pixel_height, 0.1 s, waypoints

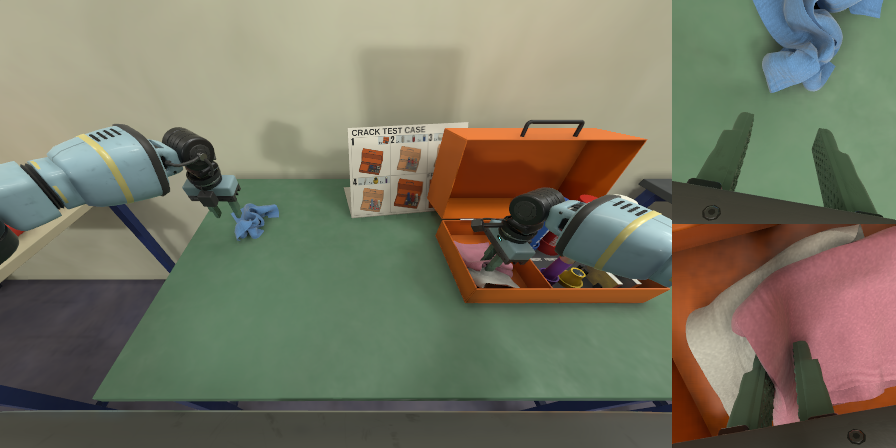R 423 512 371, -1 100 2, 0 -2 100, 16. L -303 414 472, -1 99 17, 100 1 -1, 47. Base. Head 0 44. Camera 549, 0 70 72, 100 0 0

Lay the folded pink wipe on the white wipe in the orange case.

R488265036499500500508 L227212134500500500500 B500500500 E500500
